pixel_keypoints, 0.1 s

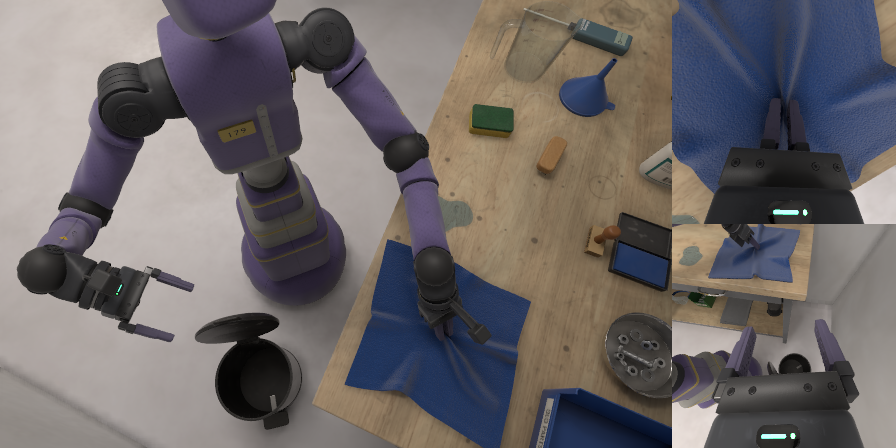R -242 131 610, 86 38 32, -20 86 -47, 68. L 207 205 773, 25 76 60, -89 42 -16, 8. Camera 1723, -1 -36 -93

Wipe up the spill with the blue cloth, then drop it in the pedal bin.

R256586500351586500328669500 L605585461606655465615647464
